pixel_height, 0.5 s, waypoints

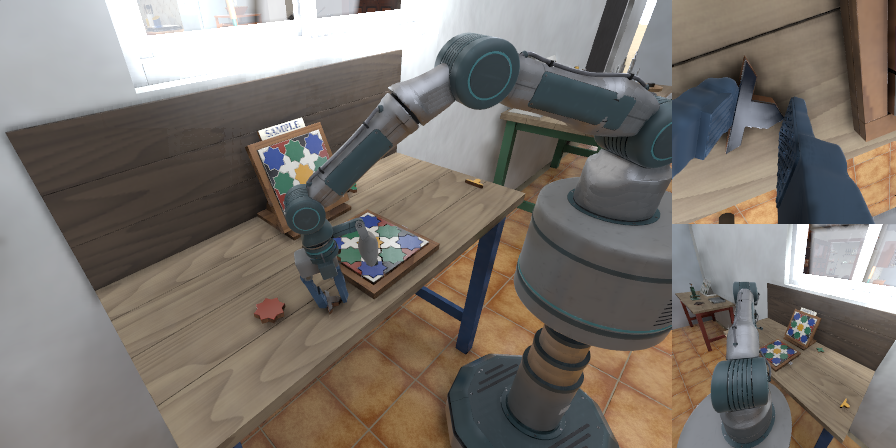R -14 588 594, 24 97 4, 95 -25 17, 33. Base. Camera 611, -2 55 83, 100 4 0

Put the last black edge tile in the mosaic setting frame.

R339284050500497500490 B500500500
